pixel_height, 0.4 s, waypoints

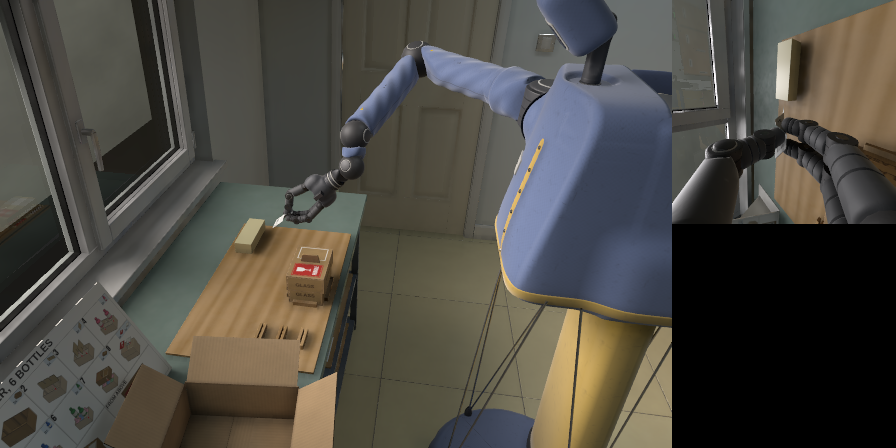R -138 861 1492, -73 68 12, 67 74 -12, 0, tips 0 -9 175, 15 6 177, -15 7 177. Base. Camera 1060, 0 52 86, 100 -1 0

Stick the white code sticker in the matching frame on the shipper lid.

R306224202500500496500t500511494i500491496m500494497 B500500500
